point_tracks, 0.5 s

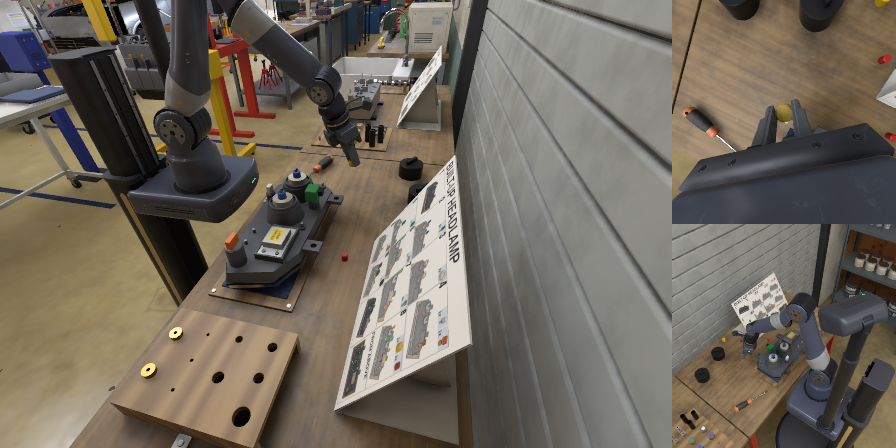R 48 -183 889, 34 63 70, 45 54 -71, 23. Base. Camera 1417, -3 -78 -63
0: (337.9, 122.5, 0.805)
1: (348.4, 155.6, 0.904)
2: (355.8, 161.6, 0.874)
base: (0.000, 0.000, 0.000)

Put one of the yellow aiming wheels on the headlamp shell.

0: (302.6, 125.2, 0.779)
1: (318.2, 160.3, 0.872)
2: (321.7, 163.2, 0.858)
